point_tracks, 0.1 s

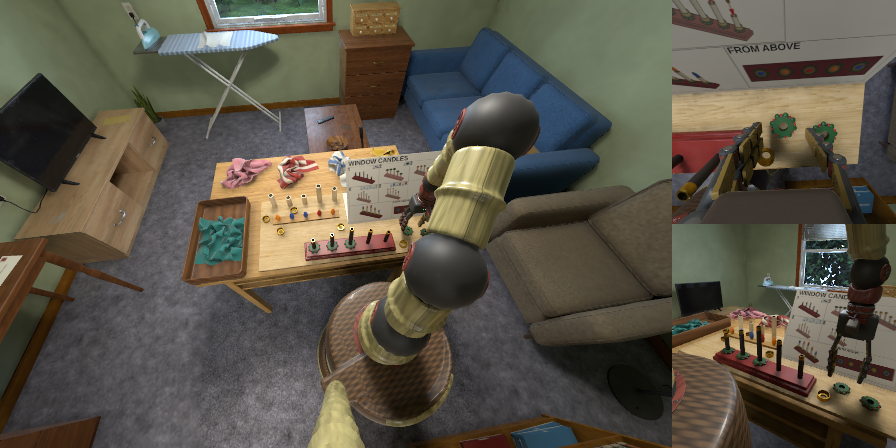R 334 1 990, -1 53 85, 99 -10 7, 69. Camera 926, 0 -52 -86
0: (419.5, 207.2, 0.888)
1: (400.9, 224.1, 0.987)
2: (420.3, 222.1, 0.993)

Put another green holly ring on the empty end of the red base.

0: (418.9, 208.7, 0.895)
1: (400.6, 225.3, 0.995)
2: (420.0, 223.2, 1.000)
